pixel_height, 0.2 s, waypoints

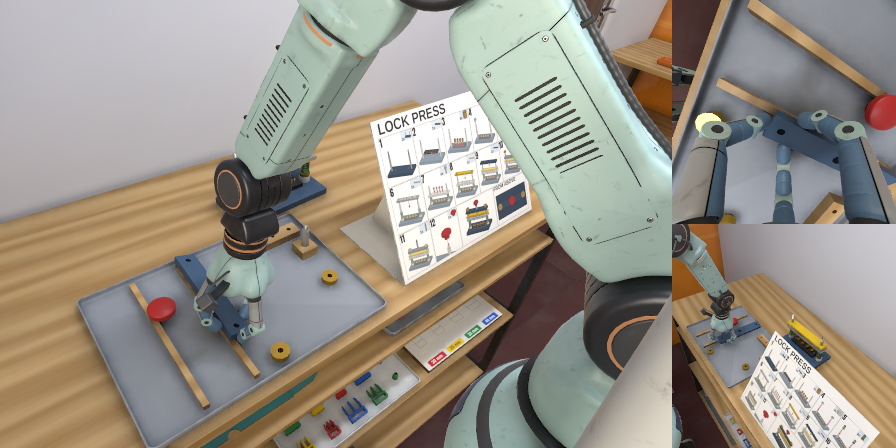R -107 585 444, -12 98 -13, -63 2 77, 38, tips 0 -25 146, 23 13 146, -25 14 146. Base. Camera 612, 6 64 77, 100 -9 0

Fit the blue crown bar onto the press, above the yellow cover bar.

R233322029501499497484t500504499i492497498m509498497 B500500500
